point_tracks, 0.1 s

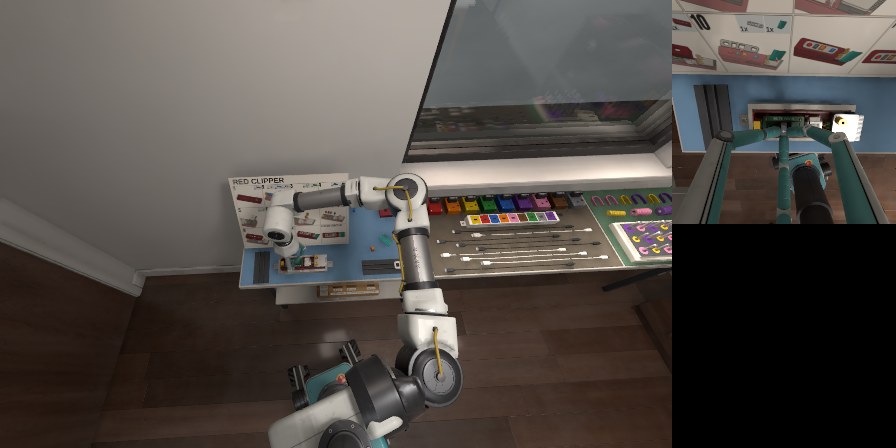R -159 145 1017, 1 49 87, 90 38 -23, 5, tips 0 -11 199, 8 5 200, -4 2 198. Base. Head -22 60. Camera 1009, 0 -49 -87
0: (287.0, 248.7, 0.912)
1: (289.5, 260.6, 1.019)
2: (295.2, 263.3, 1.014)
3: (0.000, -0.011, 0.199)
4: (0.008, 0.005, 0.200)
5: (-0.004, 0.002, 0.198)
base: (0.000, 0.000, 0.000)
head: (-0.392, 1.049)

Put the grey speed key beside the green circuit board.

0: (287.0, 248.7, 0.913)
1: (289.3, 260.5, 1.020)
2: (295.3, 263.4, 1.014)
3: (0.000, -0.013, 0.199)
4: (0.009, 0.005, 0.200)
5: (-0.006, 0.003, 0.198)
